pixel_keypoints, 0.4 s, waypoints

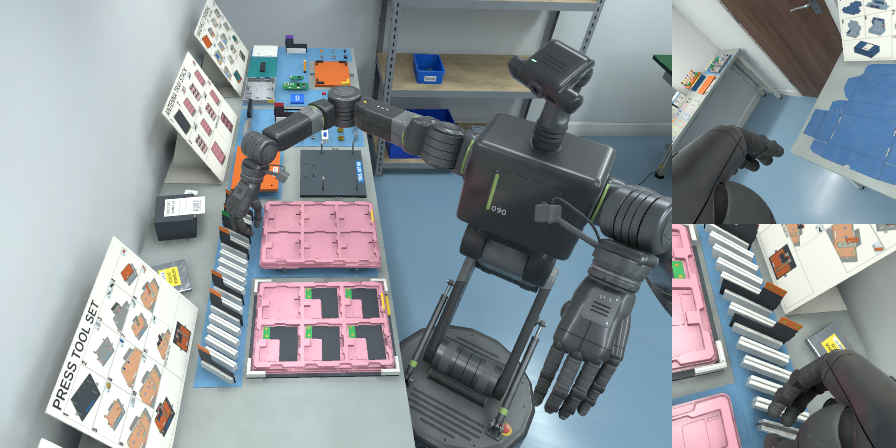R -223 8 1417, 15 66 74, -69 61 -40, 12, tips 15 33 124, 23 60 125, 7 60 125, -10 40 66, -22 39 59. L 293 191 709, -4 74 67, 53 -56 64, 96, tips 15 12 123, 21 -106 124, 4 -106 125, -13 -107 122, -28 -104 102. Base. Camera 1095, 4 -74 -67

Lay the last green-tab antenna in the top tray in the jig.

R388419548397466542391474541t500500500i500500500m500500500r500500500l500500500 L748627500
